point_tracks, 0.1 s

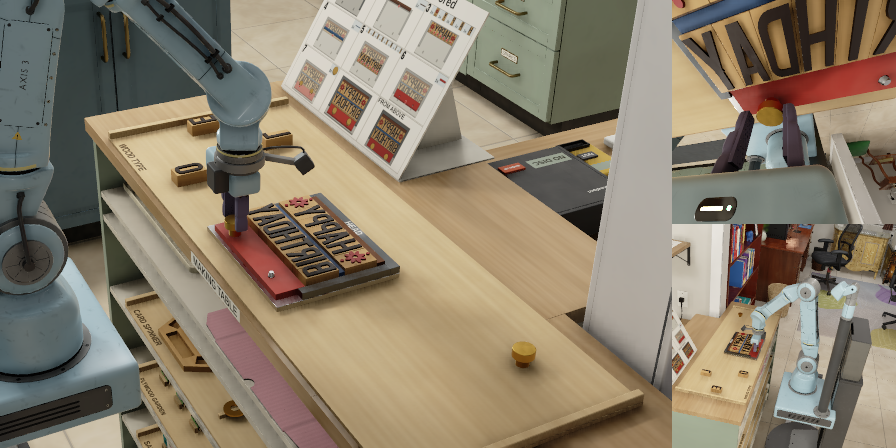R -136 -4 1587, -4 86 50, 45 46 -76, 35. Camera 860, 3 -86 -51
0: (238.6, 143.7, 1.527)
1: (231.2, 211.1, 1.608)
2: (246.4, 229.1, 1.566)

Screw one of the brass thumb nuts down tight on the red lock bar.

0: (238.2, 143.8, 1.528)
1: (229.8, 210.0, 1.612)
2: (247.2, 230.4, 1.563)
